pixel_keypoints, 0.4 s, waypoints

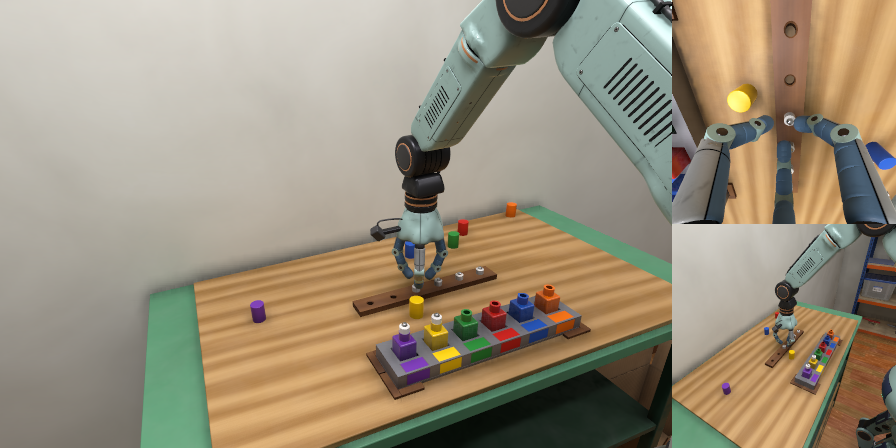R 167 103 858, 6 90 42, 18 -43 89, 28, tips 0 -22 147, 19 11 146, -19 11 146. Base. Camera 1376, -6 -91 -42

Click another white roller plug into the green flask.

R580501512578591509578570514t500500500i500500500m500500500 B500500500
